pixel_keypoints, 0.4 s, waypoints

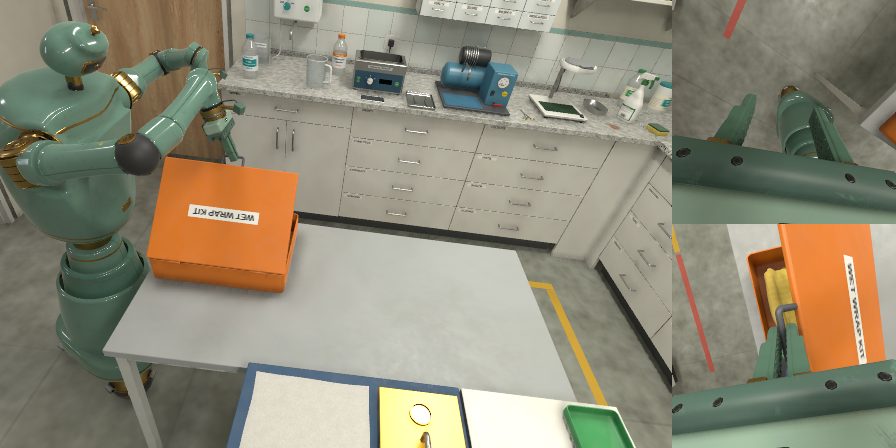R -299 -199 1225, 27 80 53, -6 57 -82, 8. L -490 -421 1587, -3 77 64, 28 62 -73, 61. Base. Camera 941, 11 -78 -62

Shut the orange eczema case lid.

R384348536401402529399406535 L365286500371340500370326500 B500500500
